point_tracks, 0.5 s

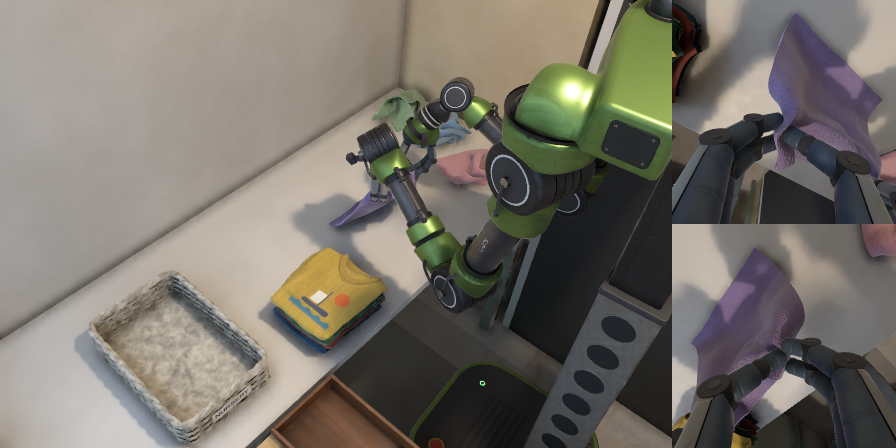R 204 -145 1645, -5 72 70, 100 -1 9, 0, tips 0 -7 142, 12 6 144, -12 7 144. L 112 -75 1577, 3 66 75, 19 -74 65, 0, tips 0 7 142, 12 -9 144, -12 -8 144. Base. Camera 2050, 1 -70 -72
0: (420.6, 129.3, 1.562)
1: (409.9, 167.2, 1.645)
2: (417.5, 167.2, 1.646)
3: (0.000, -0.007, 0.142)
4: (0.012, 0.006, 0.144)
5: (-0.012, 0.007, 0.144)
10: (381.3, 156.9, 1.487)
11: (380.7, 189.8, 1.583)
12: (379.5, 195.5, 1.570)
13: (0.000, 0.007, 0.142)
14: (0.012, -0.009, 0.144)
15: (-0.012, -0.008, 0.144)
base: (0.000, 0.000, 0.000)

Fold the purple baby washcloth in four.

0: (440.1, 116.6, 1.493)
1: (427.1, 156.3, 1.577)
2: (435.0, 156.4, 1.579)
3: (0.000, 0.016, 0.128)
4: (0.012, -0.011, 0.135)
5: (-0.012, -0.011, 0.135)
10: (399.9, 145.1, 1.418)
11: (397.4, 179.7, 1.515)
12: (396.3, 185.6, 1.503)
13: (0.000, -0.016, 0.128)
14: (0.012, 0.011, 0.135)
15: (-0.012, 0.010, 0.135)
